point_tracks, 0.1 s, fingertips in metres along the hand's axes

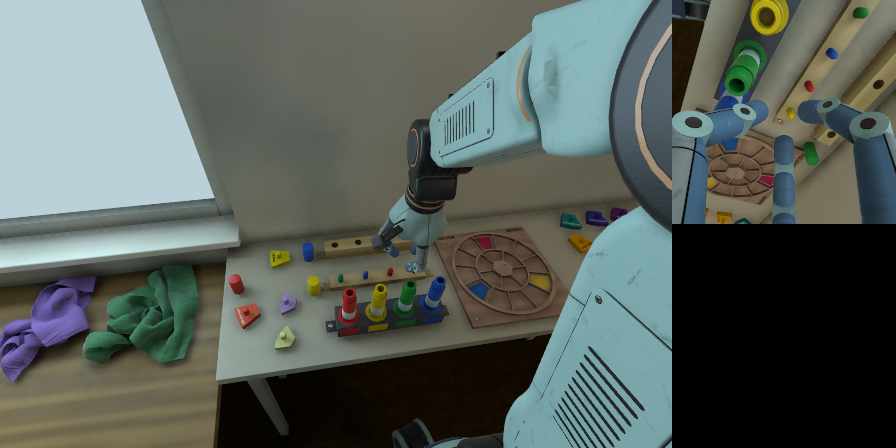R 134 59 623, -1 63 77, -15 -77 63, 29, tips 0 -23 146, 19 11 146, -19 11 146. Base. Camera 661, 0 -67 -74
0: (419.0, 212.3, 0.530)
1: (409.5, 264.8, 0.608)
2: (402.3, 243.7, 0.638)
3 thumb: (0.000, -0.023, 0.146)
4 index: (0.019, 0.011, 0.146)
5 middle: (-0.019, 0.011, 0.146)
base: (0.000, 0.000, 0.000)

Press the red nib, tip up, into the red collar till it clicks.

0: (408.2, 208.9, 0.580)
1: (400.5, 256.7, 0.659)
2: (395.7, 242.8, 0.682)
3 thumb: (0.000, -0.016, 0.144)
4 index: (0.010, 0.006, 0.142)
5 middle: (-0.010, 0.006, 0.142)
